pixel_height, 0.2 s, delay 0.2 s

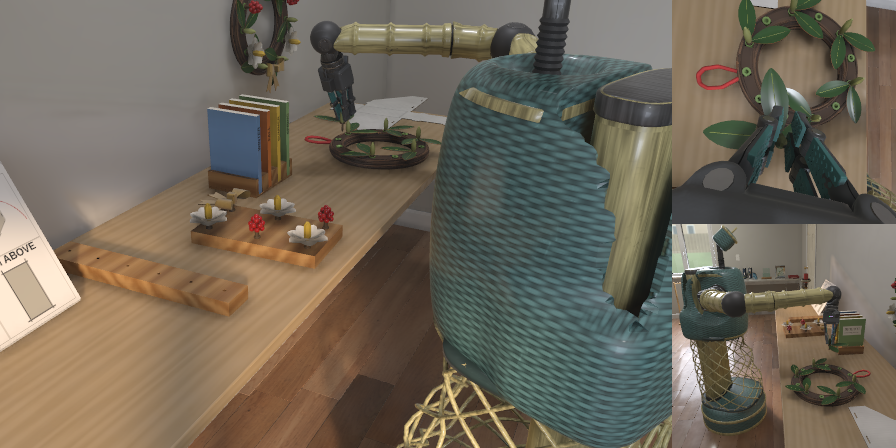R 37 522 1867, 24 93 28, 78 -2 -63, 14. Base. Camera 684, 1 43 90, 100 -2 0

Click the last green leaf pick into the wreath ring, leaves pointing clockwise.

R342104160501537500486 B500500500
